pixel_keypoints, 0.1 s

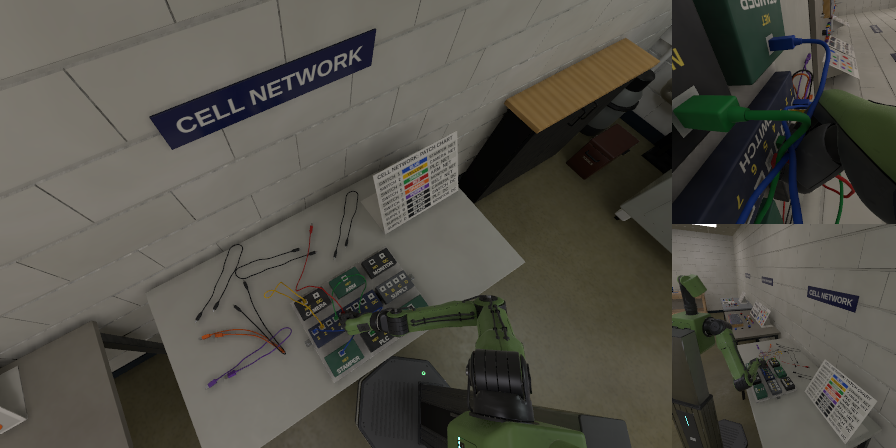R 35 335 1174, -44 -25 86, -82 50 -27, 0, tips 10 40 122, 15 63 125, 7 45 63, -10 43 56. Base. Camera 2116, 2 -42 -91

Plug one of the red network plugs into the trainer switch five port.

R526658510512629510507634511t509527486i507465482m500500499r500499500 B500500500
